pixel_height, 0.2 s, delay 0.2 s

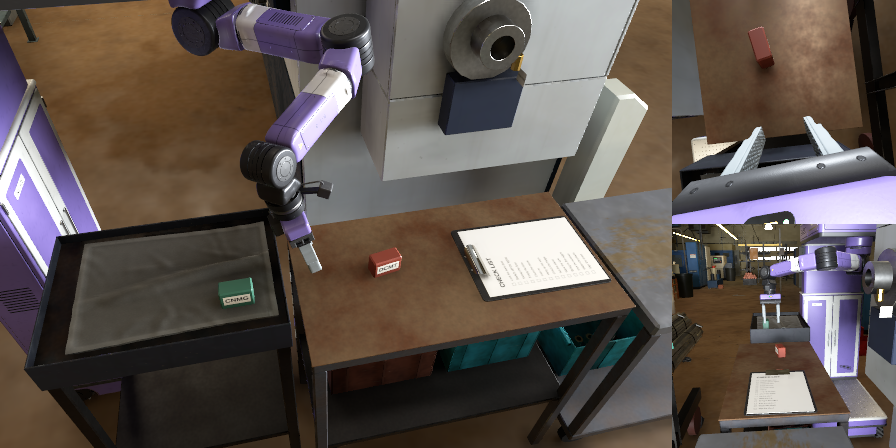R -50 803 721, 24 97 8, 30 0 -95, 63. Camera 938, 0 70 71, 100 -1 0

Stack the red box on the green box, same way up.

R351244121500493500500
